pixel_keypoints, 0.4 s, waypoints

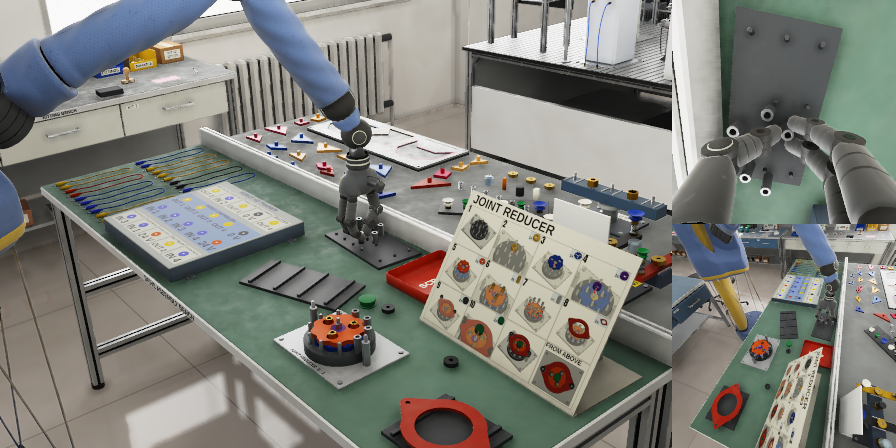R 67 17 2042, 6 91 41, -77 31 -56, 5, tips 0 -14 176, 15 14 178, -15 12 178. Base. Camera 905, -6 -91 -41

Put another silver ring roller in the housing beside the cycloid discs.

R520407477525472476520475478t500502499i500499499m500499500 B500500500
